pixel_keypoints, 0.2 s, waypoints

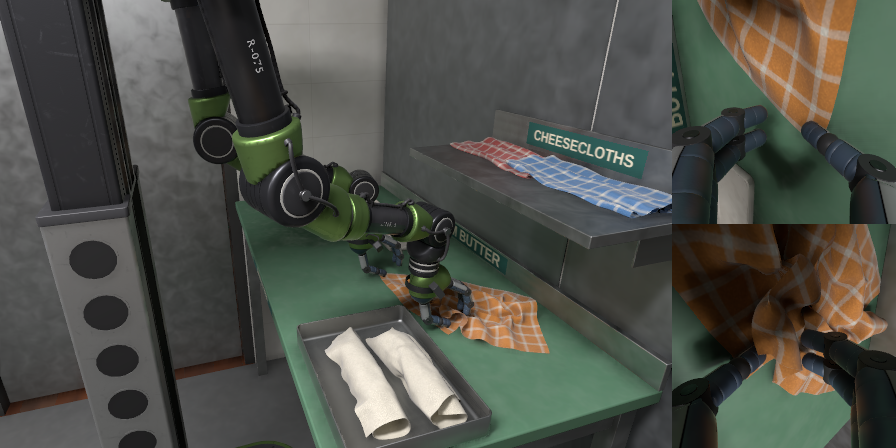R 255 194 986, 58 66 48, 75 -66 0, 30, tips 0 -24 145, 12 23 146, -12 23 146. L 138 108 1194, 59 67 46, -75 66 0, 30, tips 0 24 146, 12 -23 147, -12 -22 147. Base. Camera 1393, -1 -92 -39

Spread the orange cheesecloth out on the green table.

R581575526598636525618611525t500496501i500499500m500500500 L516512514534568514550546514t500504501i500501500m500501500 B500500500
